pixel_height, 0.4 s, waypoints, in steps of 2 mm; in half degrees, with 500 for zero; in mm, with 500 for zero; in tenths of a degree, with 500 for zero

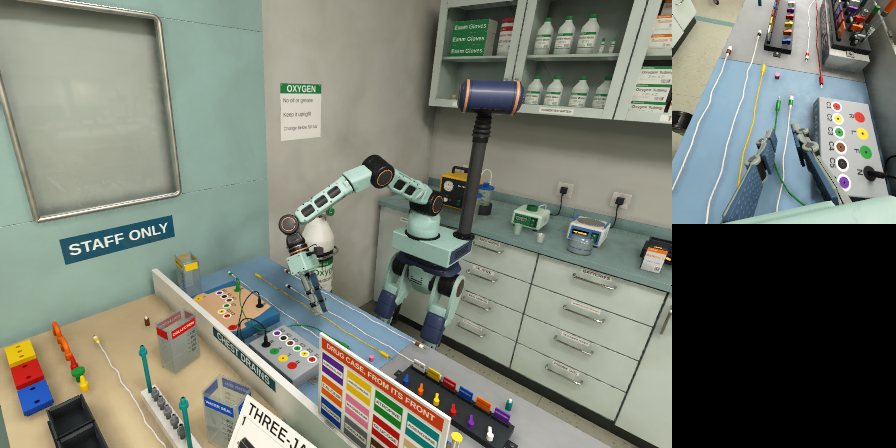R -28 667 996, 39 81 -43, -41 -27 -87, 28. Base. Camera 1621, 1 36 93, 100 -3 0

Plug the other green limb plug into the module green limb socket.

R336319471504524467500 B500500500
